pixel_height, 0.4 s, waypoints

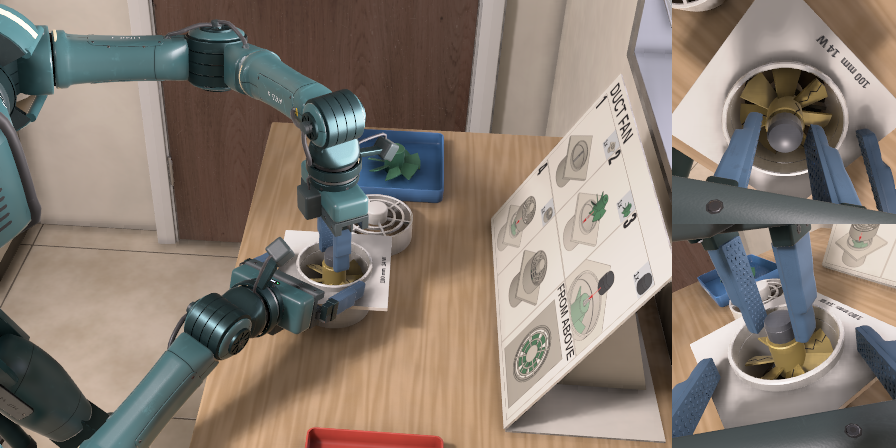R -16 862 1012, 54 28 79, 82 0 -57, 110. L 4 850 1041, 1 100 1, 41 0 -91, 36. Base. Camera 941, 0 61 79, 100 -1 0

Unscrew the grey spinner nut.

R318282063496500503500 L334252091500605500500 B500500500
